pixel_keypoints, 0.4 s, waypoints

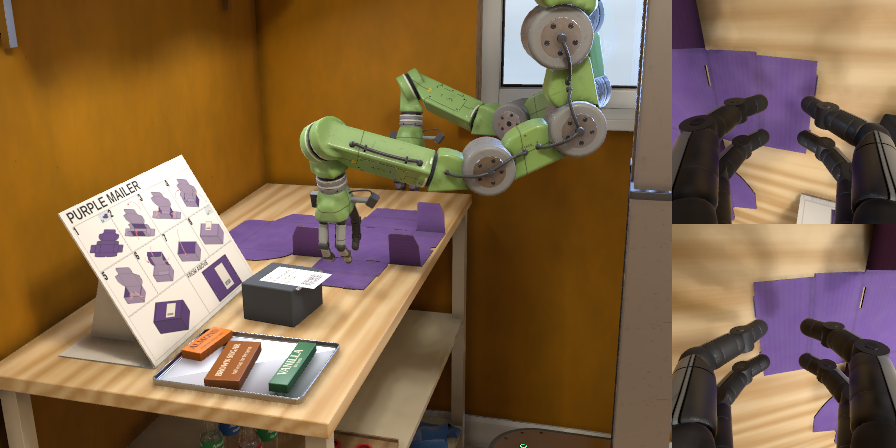R 186 -101 2178, -4 100 5, -34 4 -94, 28, tips 19 -22 147, 18 22 146, -18 22 147, -18 -22 146. L 14 53 1721, 14 84 53, -32 55 -78, 28, tips 18 22 146, 18 -22 147, -18 -22 147, -18 21 146. Base. Camera 656, -4 -95 -31

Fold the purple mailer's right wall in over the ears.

R569392515569460517563460514t500500499i500500500m500500500r500501501 L488496502492578503499560501t500500499i500501500m500500500r500500500 B500500500
